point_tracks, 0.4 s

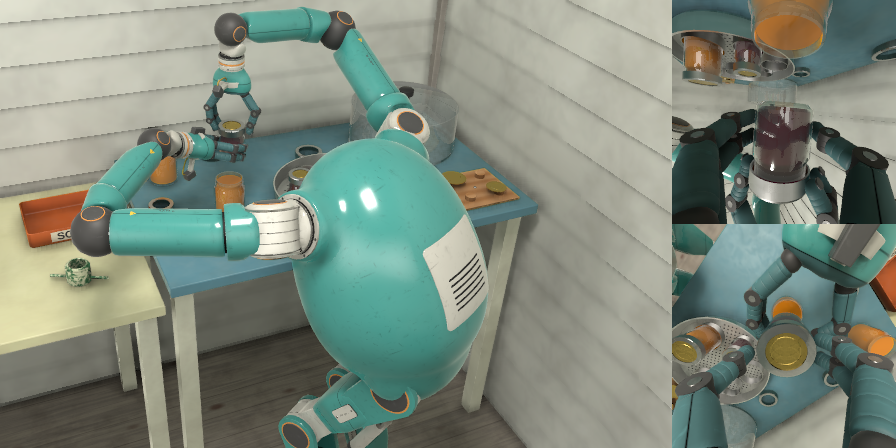R -243 -233 1807, -5 83 56, -96 -20 20, 65, tips 0 -42 146, 12 41 147, -12 40 147. L -252 -188 1835, 60 -8 80, -75 -39 53, 53, tips 0 35 145, 12 -35 147, -12 -35 146. Base. Camera 1058, 5 -83 -55
0: (231.0, 77.2, 1.740)
1: (248.9, 127.7, 1.798)
2: (215.5, 121.5, 1.816)
3: (0.000, -0.042, 0.146)
4: (0.012, 0.041, 0.147)
5: (-0.012, 0.040, 0.147)
10: (192.7, 144.3, 1.739)
11: (219.7, 139.5, 1.854)
12: (240.4, 149.8, 1.816)
13: (0.000, 0.035, 0.145)
14: (0.012, -0.035, 0.147)
15: (-0.012, -0.035, 0.146)
base: (0.000, 0.000, 0.000)

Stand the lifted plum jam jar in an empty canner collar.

0: (231.2, 77.1, 1.740)
1: (244.1, 126.7, 1.801)
2: (220.5, 122.3, 1.813)
3: (0.000, -0.010, 0.137)
4: (0.012, 0.016, 0.142)
5: (-0.012, 0.016, 0.142)
10: (192.7, 144.2, 1.739)
11: (221.7, 140.4, 1.850)
12: (238.3, 148.6, 1.820)
13: (0.000, -0.001, 0.132)
14: (0.012, -0.006, 0.139)
15: (-0.012, -0.006, 0.138)
